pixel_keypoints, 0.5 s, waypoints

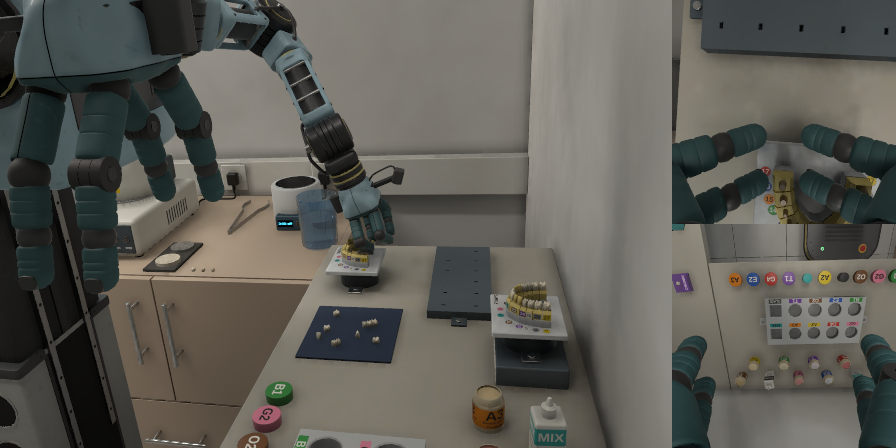R -118 -4 355, 8 93 36, 23 -37 90, 112, tips 19 -66 131, 19 66 131, -19 66 131, -19 -66 131. L 87 39 1086, 45 84 32, -15 42 -89, 20, tips 19 18 109, 19 -19 109, -19 -18 109, -19 19 109. Base. Camera 489, -8 -93 -36

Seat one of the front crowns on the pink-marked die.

R255167500t500500500i500500500m500500500r500500500 L513426468537525464543512459t500499500i500500500m500501500r500499500 B500500500
